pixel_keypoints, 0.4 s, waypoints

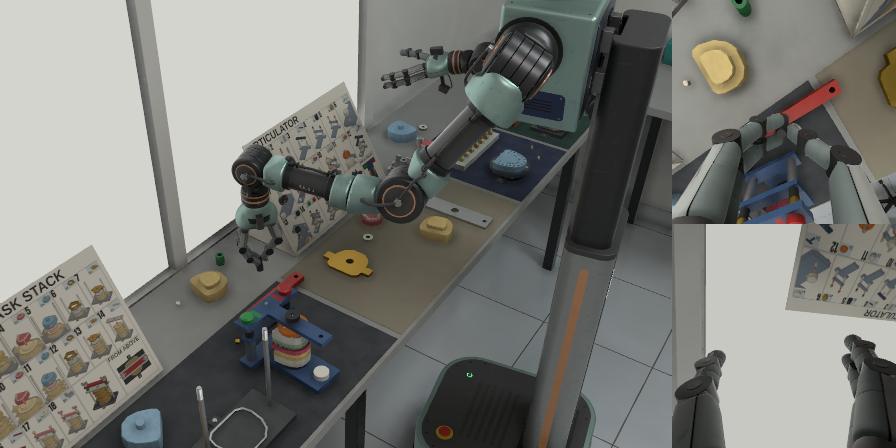R 157 -408 2049, -90 -2 44, -35 65 -68, 126, tips 0 -75 146, 12 74 147, -12 74 147. L -170 71 1752, 0 81 59, 96 -17 23, 2, tips 0 11 145, 12 -8 146, -12 -8 146. Base. Camera 2019, 0 -81 -59

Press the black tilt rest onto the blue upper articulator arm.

R603260500t500500500i500500500m500500500 L423487406430558410424562408t500490496i500509496m500508497 B500500500
